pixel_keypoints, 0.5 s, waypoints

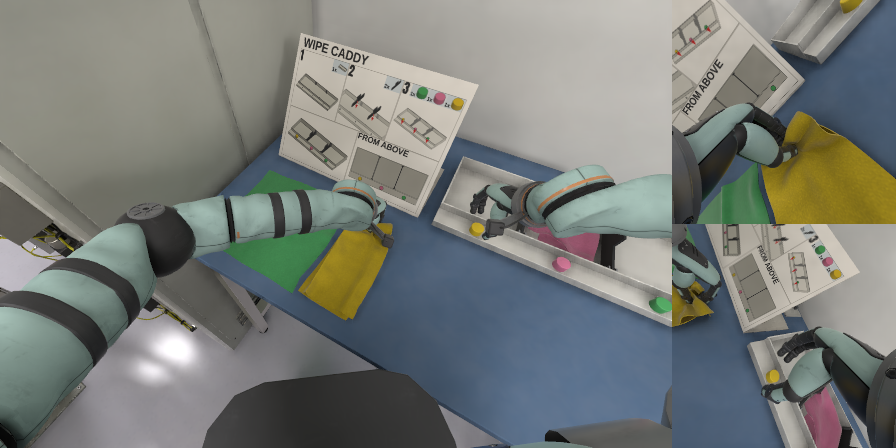R 273 -5 548, 0 57 82, 0 -82 57, 45, tips 13 11 104, 20 68 106, 5 68 105. L 84 6 685, 0 57 82, -50 71 -49, 0, tips 14 -33 103, 20 -46 106, 6 -44 105. Base. Camera 577, 1 -57 -82

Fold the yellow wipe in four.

R677428500648515503640476497t500500500i500500499m500501500 L542442468534500472538491472t501487495i498510496m499507497
